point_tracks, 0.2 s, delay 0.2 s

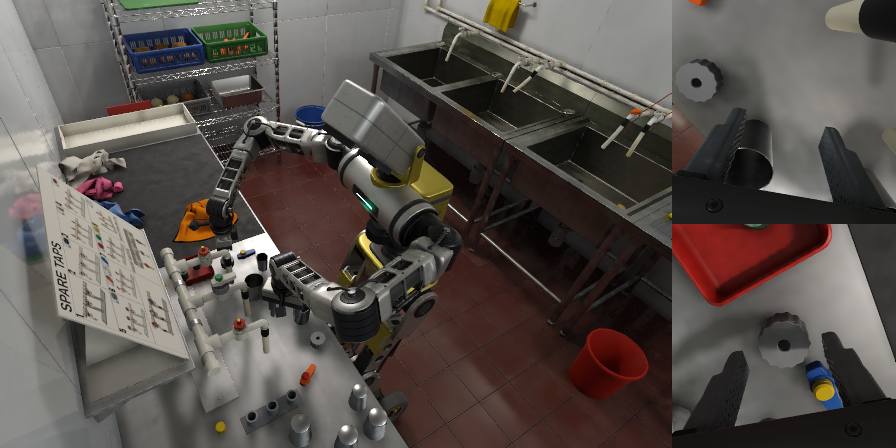R -365 103 1392, -7 73 68, -27 -67 69, 60. L -141 252 1166, -7 73 68, -97 -22 14, 60. Base. Camera 1095, 7 -73 -68
0: (221.0, 227.8, 1.311)
1: (226.2, 262.8, 1.364)
2: (224.1, 245.6, 1.420)
10: (283.8, 286.8, 1.084)
11: (271.0, 310.1, 1.171)
12: (298.1, 317.2, 1.160)
base: (0.000, 0.000, 0.000)

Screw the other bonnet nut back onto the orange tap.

0: (221.9, 232.6, 1.325)
1: (227.0, 267.0, 1.379)
2: (224.9, 249.8, 1.434)
10: (307.4, 285.1, 1.061)
11: (292.7, 309.0, 1.149)
12: (320.6, 316.2, 1.137)
